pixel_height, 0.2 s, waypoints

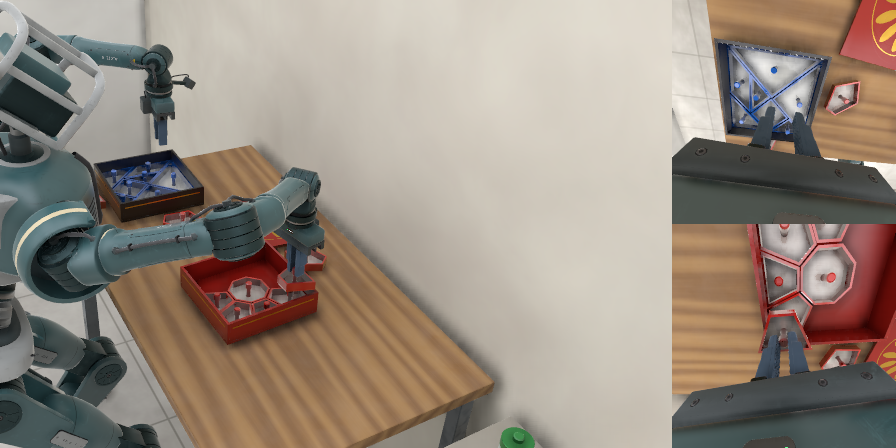R 4 984 1319, 1 100 1, -70 0 71, 13. L -364 927 1755, 0 100 0, 44 0 -90, 26. Base. Camera 1103, 5 55 84, 100 -9 0

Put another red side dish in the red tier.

R295267120500500500487 L160136176501500499500 B500525499
